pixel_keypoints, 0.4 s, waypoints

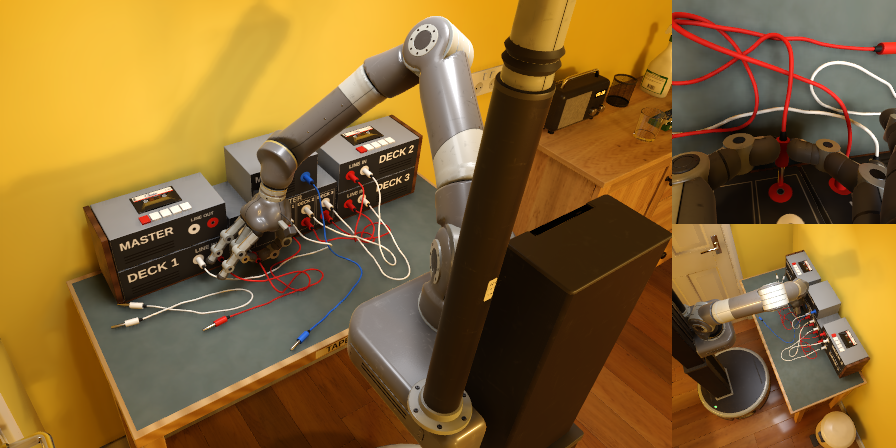R -187 83 1391, -26 83 49, -79 11 -60, 5, tips 0 -16 158, 30 102 173, 0 13 160, -30 102 173. Camera 996, 4 -78 -63

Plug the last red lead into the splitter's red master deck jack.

R428483505422546503415548507t500516489i500496502m500474481r500497501
